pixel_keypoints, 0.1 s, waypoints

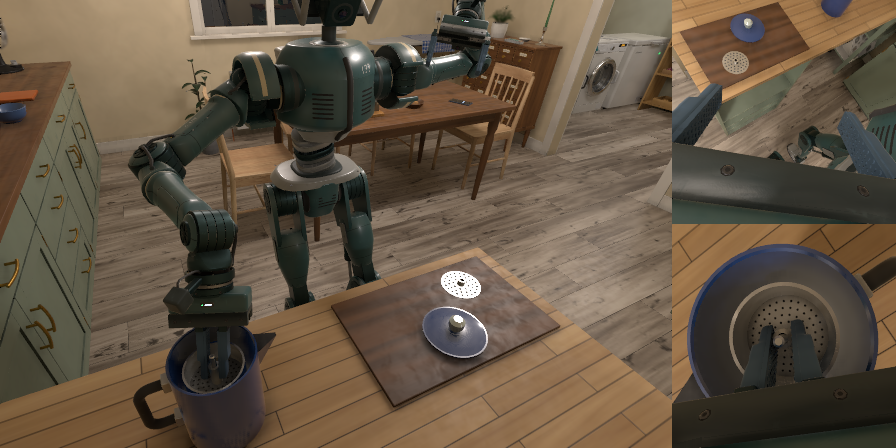R -182 217 565, 1 99 11, -100 2 -7, 15. L 288 -390 921, -29 94 -19, -95 -26 18, 110. Base. Camera 637, 3 -82 -57

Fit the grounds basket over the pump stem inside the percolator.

R374599499397713501360715499 L626201500 B500501500
